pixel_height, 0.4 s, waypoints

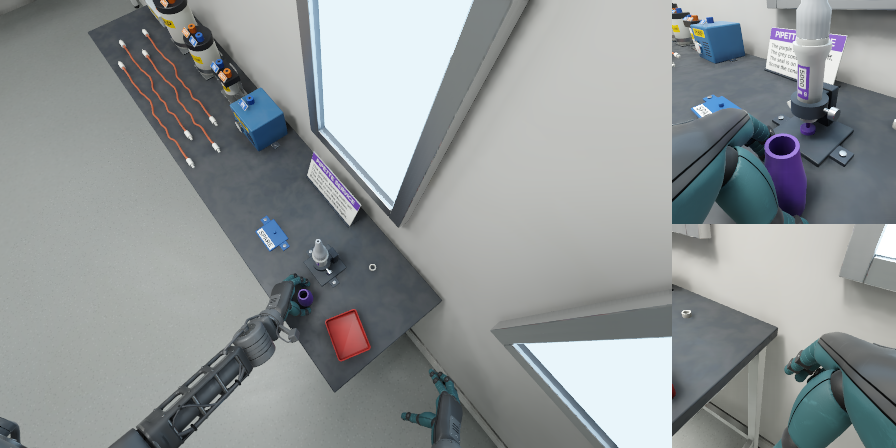R 198 866 -93, -32 91 27, 65 0 76, 96, tips 15 -12 123, 21 106 124, 4 106 125, -13 107 122. L -83 915 141, 50 86 10, 16 2 -99, 56, tips 15 -11 125, 24 -81 126, 7 -83 125, -10 -40 63. Base. Camera 933, 0 93 36, 100 0 0

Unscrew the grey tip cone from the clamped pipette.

Rt500500500 L303295040500500500499t500500500i500499500m500502500r500500502 B500500500
